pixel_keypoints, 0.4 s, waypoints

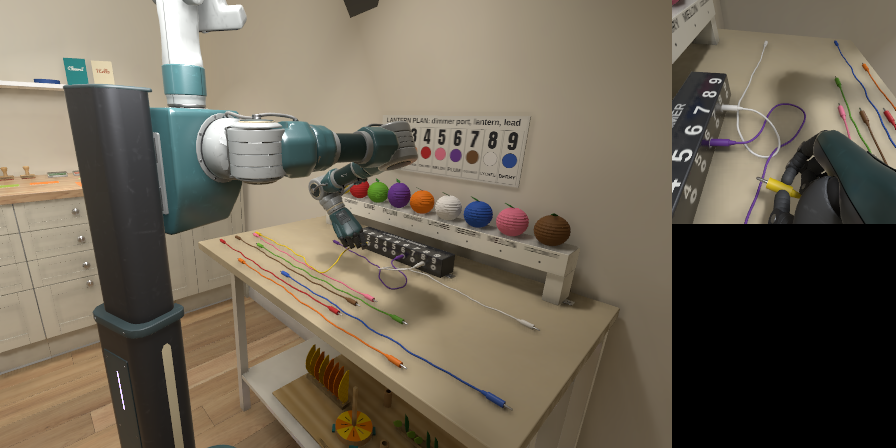R 80 72 1099, 36 77 54, 35 42 -84, 0, tips 18 36 106, 18 57 108, 6 44 63, -11 42 56, -22 41 51. Base. Camera 442, 2 -96 -29

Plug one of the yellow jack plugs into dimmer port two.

R512492560519530563521532572t500505498i501494497m500500501r501500500l501499501 B500500500
